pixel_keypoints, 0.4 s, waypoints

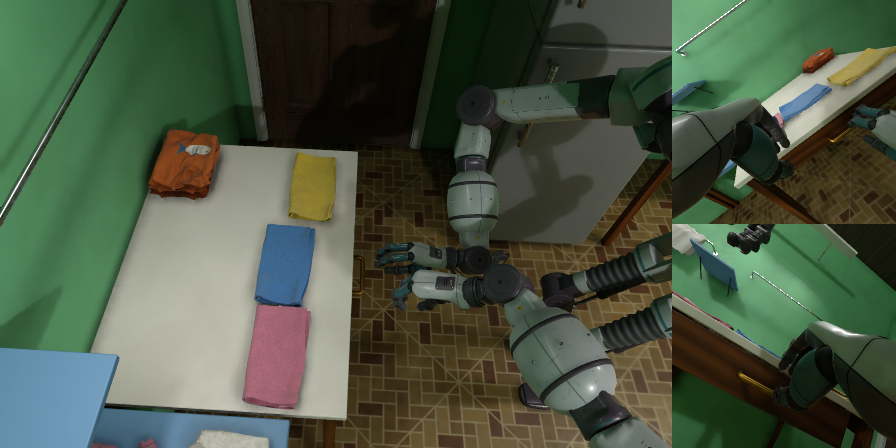R 143 119 1421, -86 26 44, -51 -53 -68, 33, tips 21 31 153, 30 85 154, 6 85 154. L 185 186 1182, -26 51 82, 94 33 10, 25, tips 21 -36 154, 29 -81 155, 6 -80 155. Base. Camera 1963, 1 -59 -81

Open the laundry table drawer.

R562562523529581521521569521t500500500 L598584500t500500500i500501500m500500500 B500500500
